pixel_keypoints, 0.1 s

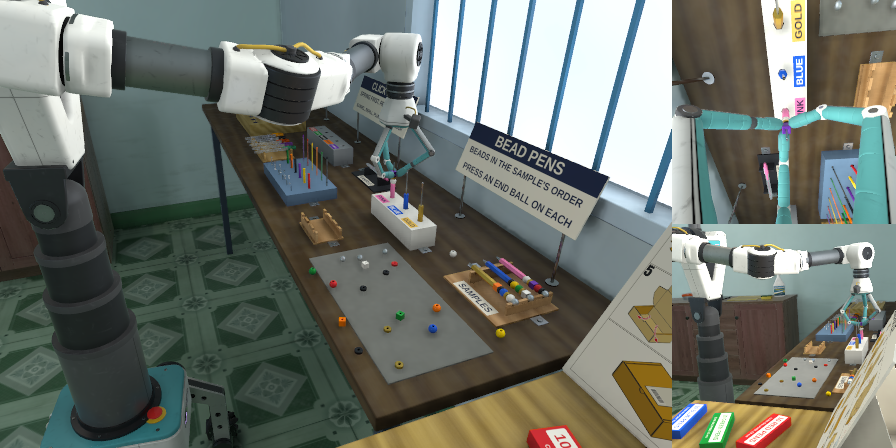R 137 -93 1104, 0 88 47, -97 -11 20, 10, tips 0 -8 167, 12 7 166, -10 6 167. Base. Camera 506, 0 -89 -46

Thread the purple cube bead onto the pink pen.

R560365501565441500550438501t500499500i501500500m500501500
